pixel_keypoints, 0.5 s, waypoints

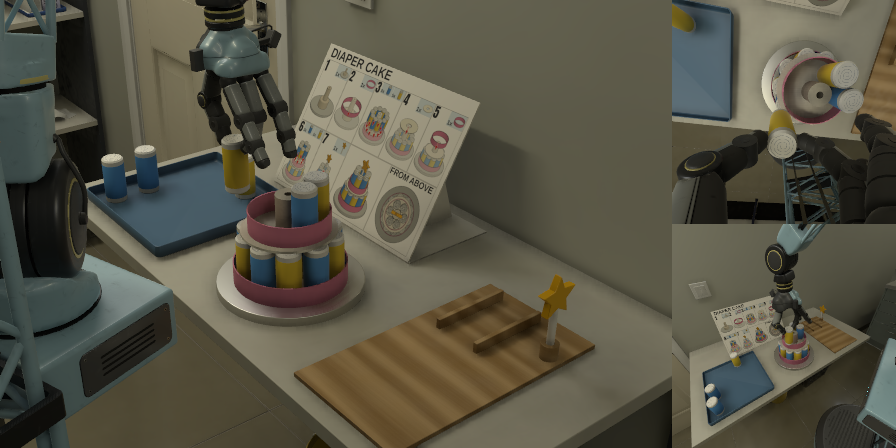R -157 -137 1483, 4 90 44, 67 30 -68, 33, tips 0 -31 175, 30 95 176, 0 25 177, -30 105 172. Base. Camera 839, 0 -88 -47

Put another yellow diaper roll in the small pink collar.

R426236453425348452438357457t500509498i500500500m500488496r500504498 B500500500
